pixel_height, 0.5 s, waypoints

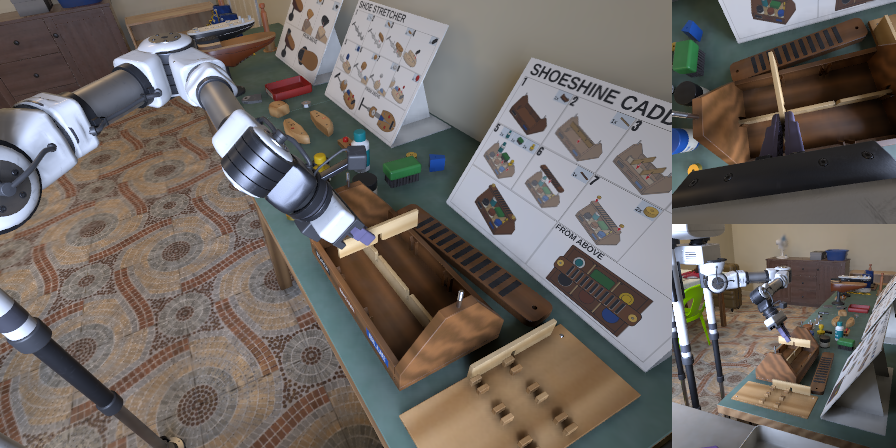R 7 409 437, 54 80 26, 43 0 -90, 5. Base. Camera 514, -6 66 75, 100 9 0

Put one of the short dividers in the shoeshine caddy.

R363240092500500500495 B500500500
